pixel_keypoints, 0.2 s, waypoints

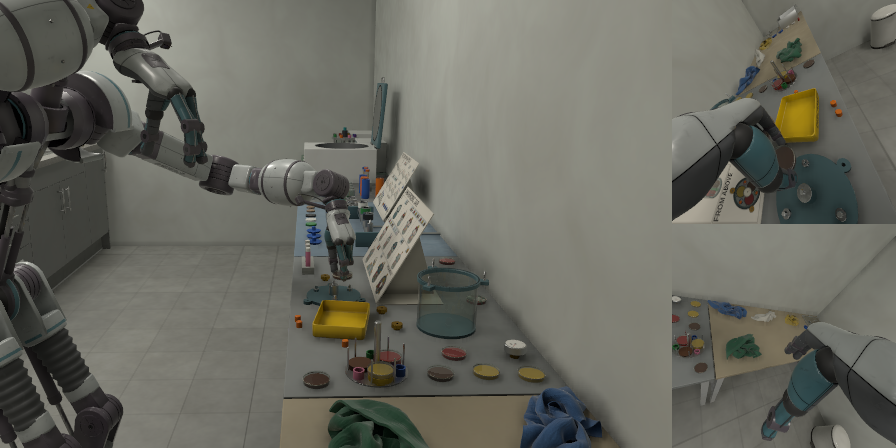R -279 -125 992, -2 97 24, 76 17 -62, 119, tips 21 -14 152, 30 130 154, 6 130 155. L 9 131 1642, -1 97 24, -37 -22 90, 30, tips 21 -23 153, 22 -91 155, 9 -56 79. Base. Camera 1417, 1 -97 -24

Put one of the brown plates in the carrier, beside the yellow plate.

R332280500312383500360394500t500500500i500500500m500500500 L504513465502574462506580469t500489499i501511499m500501501
